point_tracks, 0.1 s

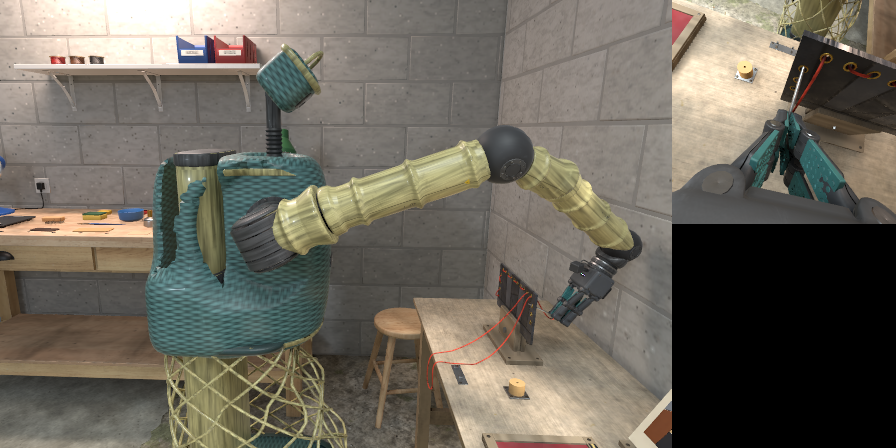R 592 241 1113, -54 81 20, 3 -22 97, 3. Base. Camera 1326, 0 -98 -22
0: (591.0, 278.7, 1.089)
1: (562.7, 316.6, 1.102)
2: (558.4, 312.9, 1.124)
base: (0.000, 0.000, 0.000)

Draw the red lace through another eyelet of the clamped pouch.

0: (587.4, 273.6, 1.087)
1: (562.4, 313.6, 1.102)
2: (558.7, 310.4, 1.122)
